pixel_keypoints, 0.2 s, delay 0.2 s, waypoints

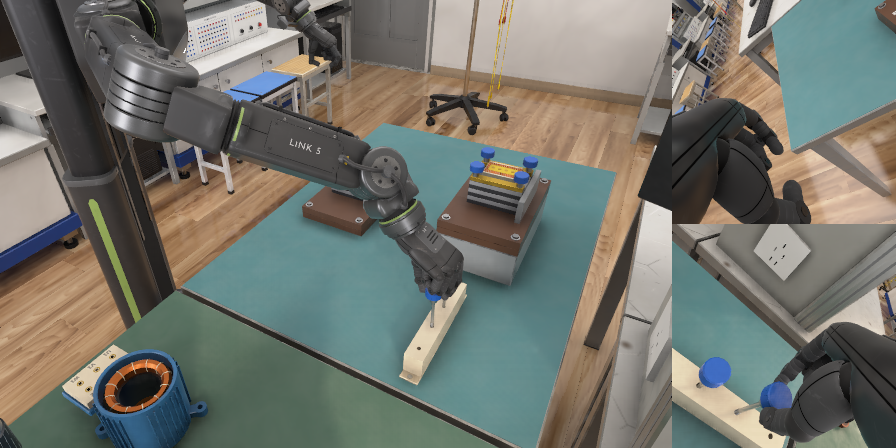R 147 98 710, 3 81 59, 85 29 -45, 11, tips 12 22 104, 14 53 105, 6 37 54, -8 34 49, -18 34 44. L -32 -442 1363, 4 81 58, -96 -13 24, 16, tips 14 -20 90, 14 -59 92, 5 -36 62, -8 -34 55, -18 -33 50. Base. Camera 617, -3 -81 -58

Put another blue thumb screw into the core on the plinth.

R606446471591550470605556476t502519494i502483494m500501499r500501499l500500500 L486199501483265500493266501t500500500i501502500m500500500r500500500l500500499 B500500500
